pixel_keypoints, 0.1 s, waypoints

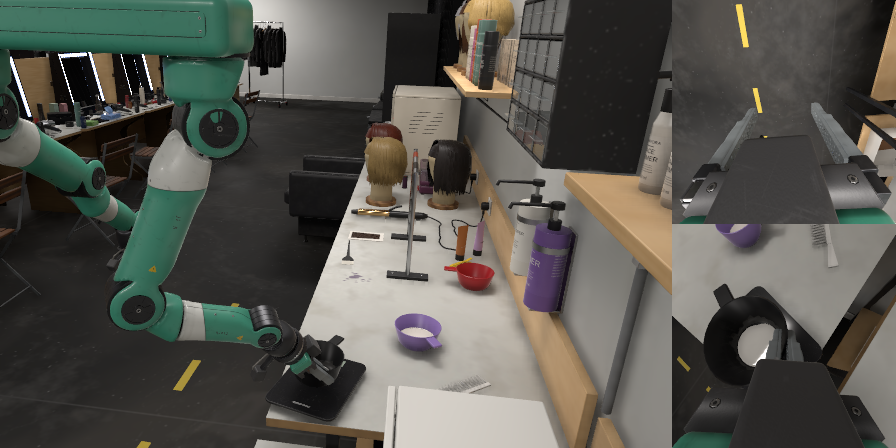R -20 329 1131, 47 57 67, 36 57 -74, 7. L -546 220 1446, -3 94 35, 99 8 -12, 80. Base. Camera 782, 3 -94 -35

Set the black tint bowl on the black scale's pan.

R460711508487737505490748509 L298558500 B499500500
